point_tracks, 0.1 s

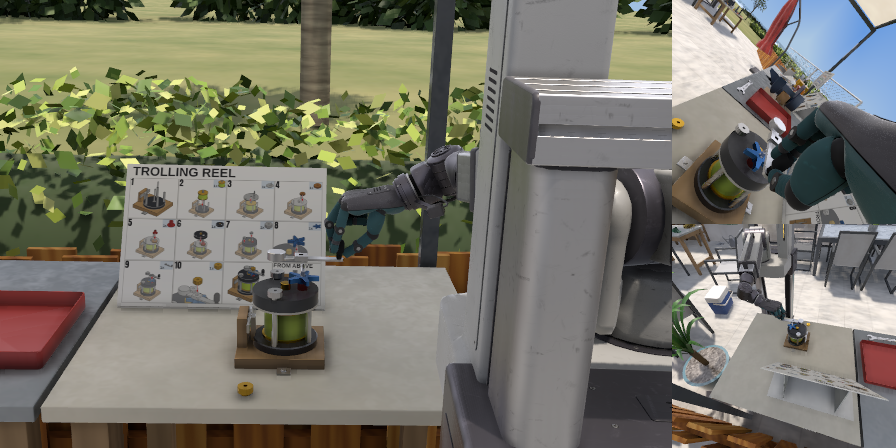R 10 41 1324, -43 85 31, -90 -39 -18, 10, tips 15 35 121, 24 60 122, 7 60 122, -8 29 64, -17 31 56. Base. Camera 621, 3 -96 -29
0: (371.3, 186.9, 1.287)
1: (348.3, 249.8, 1.327)
2: (332.9, 243.1, 1.322)
3: (0.015, 0.035, 0.121)
4: (0.024, 0.060, 0.122)
5: (0.007, 0.060, 0.122)
6: (-0.008, 0.029, 0.064)
7: (-0.017, 0.031, 0.056)
base: (0.000, 0.000, 0.000)

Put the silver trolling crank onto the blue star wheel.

0: (371.5, 186.4, 1.290)
1: (345.8, 248.0, 1.329)
2: (335.5, 243.5, 1.326)
3: (0.016, 0.053, 0.114)
4: (0.022, 0.053, 0.120)
5: (0.006, 0.050, 0.118)
6: (-0.008, 0.028, 0.063)
7: (-0.017, 0.031, 0.057)
base: (-0.001, 0.000, 0.000)
